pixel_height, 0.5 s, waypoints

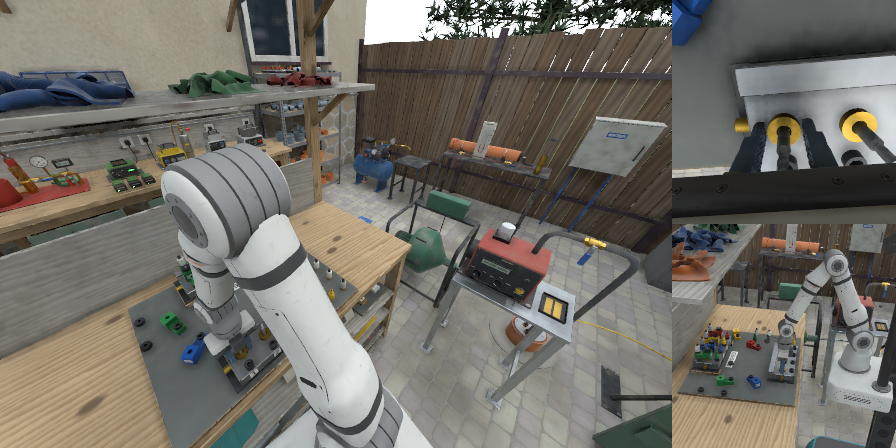R -268 660 307, 0 100 0, 69 0 72, 38. Base. Camera 728, 0 58 81, 100 0 0

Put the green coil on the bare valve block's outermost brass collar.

R238348084500499500504 B500500500
